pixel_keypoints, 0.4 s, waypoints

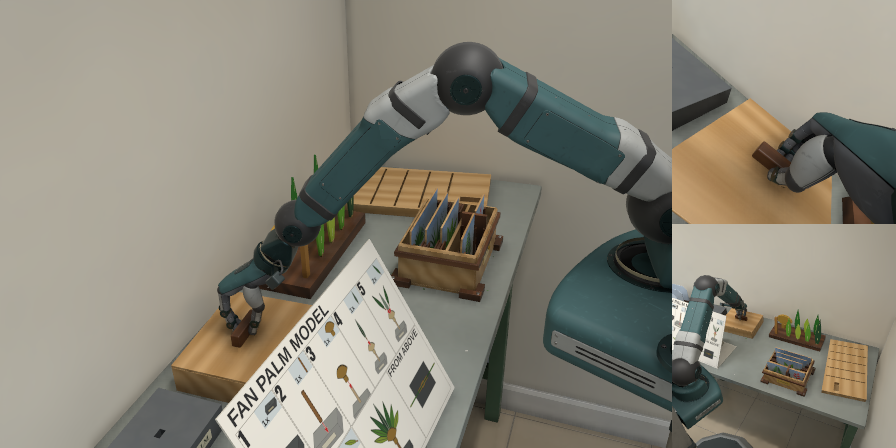R -164 183 1218, 5 91 41, -94 -9 32, 13, tips 15 32 125, 21 59 126, 4 60 125. Base. Camera 833, -5 -87 -50

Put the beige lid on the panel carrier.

R399542488411634490401632487t501516495i499488496m500496498
